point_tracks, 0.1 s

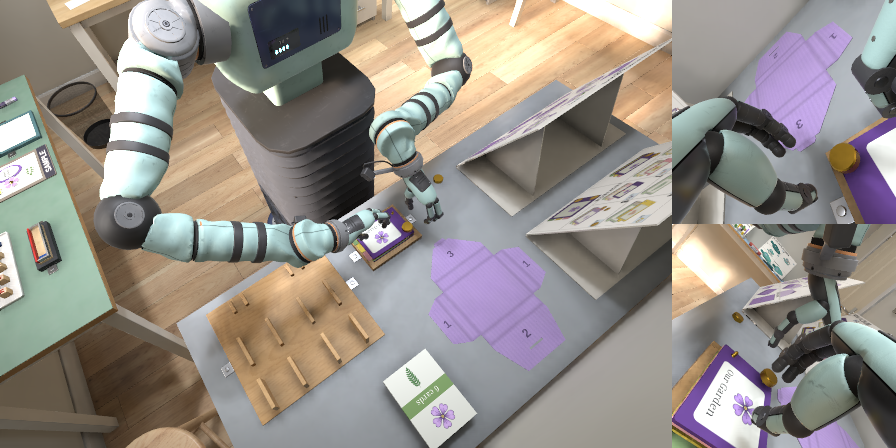R 83 12 846, 44 26 86, 75 -63 -20, 34, tips 13 16 104, 20 63 105, 5 63 105. L 190 -27 864, 10 50 86, -72 -56 41, 37, tips 13 -15 104, 20 -64 105, 5 -64 105. Base. Camera 819, -9 -50 -86
0: (350.4, 213.2, 0.743)
1: (363.1, 235.8, 0.851)
2: (381.9, 220.7, 0.841)
3: (0.013, 0.016, 0.104)
4: (0.020, 0.063, 0.105)
5: (0.005, 0.063, 0.105)
10: (423.9, 179.4, 0.761)
11: (408.8, 204.5, 0.875)
12: (429.0, 218.1, 0.852)
13: (0.013, -0.015, 0.104)
14: (0.020, -0.064, 0.105)
15: (0.005, -0.064, 0.105)
base: (0.000, 0.000, 0.000)

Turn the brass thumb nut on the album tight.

0: (350.2, 213.3, 0.743)
1: (363.2, 235.7, 0.851)
2: (381.8, 220.4, 0.840)
10: (418.7, 182.1, 0.769)
11: (403.8, 206.4, 0.883)
12: (423.5, 220.0, 0.861)
13: (0.013, -0.015, 0.105)
14: (0.020, -0.063, 0.105)
15: (0.005, -0.063, 0.105)
